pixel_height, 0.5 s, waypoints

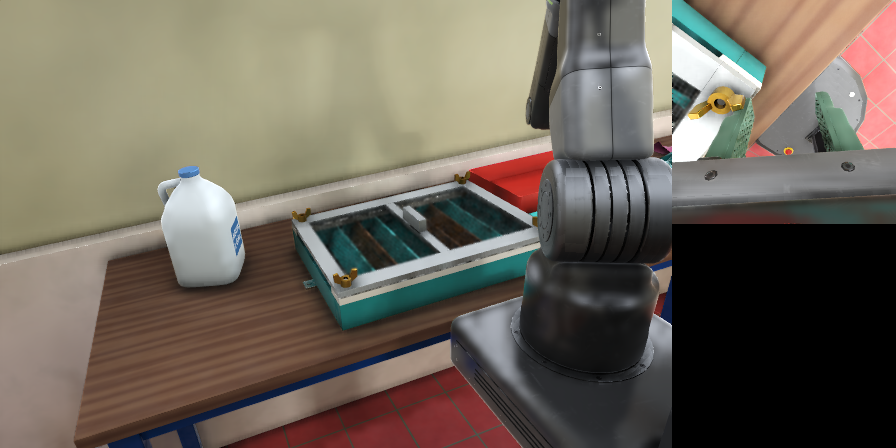R 404 439 774, 0 100 0, 90 0 -43, 52. Base. Camera 533, -4 45 89, 100 9 0

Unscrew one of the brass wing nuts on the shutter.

R562219094500534500499 B500500500
